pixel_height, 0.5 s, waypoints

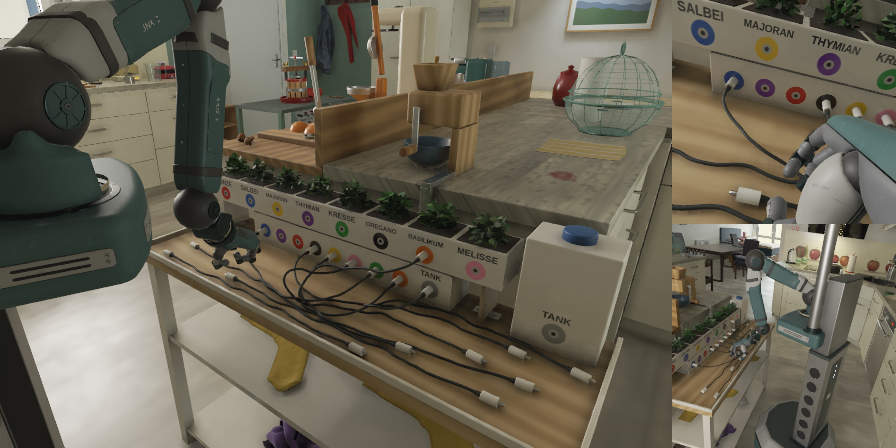R -230 452 849, -33 89 30, 80 9 60, 13, tips 17 27 106, 17 67 108, 7 43 74. Base. Camera 504, 0 39 92, 100 1 0

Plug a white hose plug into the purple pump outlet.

R233277005500498502496t500501501i501499500m500501500 B500500500
